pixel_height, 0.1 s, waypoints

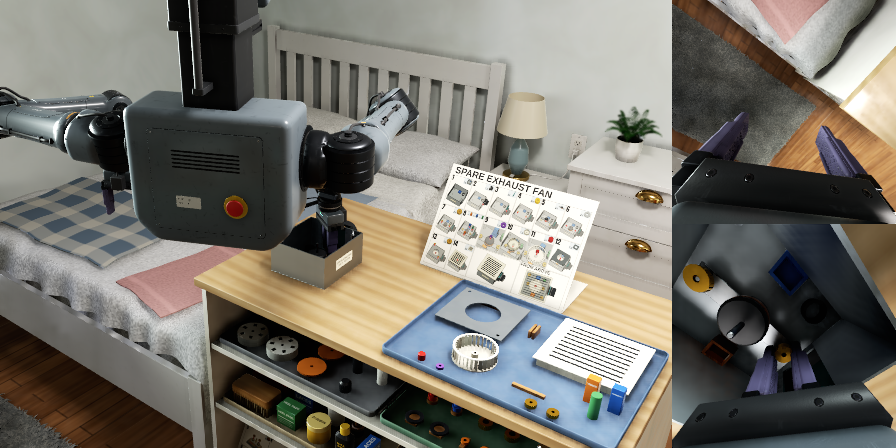R -1 965 1837, 2 100 3, -37 -2 93, 22. L -541 823 1752, 0 100 1, 98 0 -21, 94. Base. Camera 1004, 1 44 90, 100 -2 0

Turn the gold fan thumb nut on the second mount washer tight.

R329245038501543501478 L128210182500500500500 B500500500
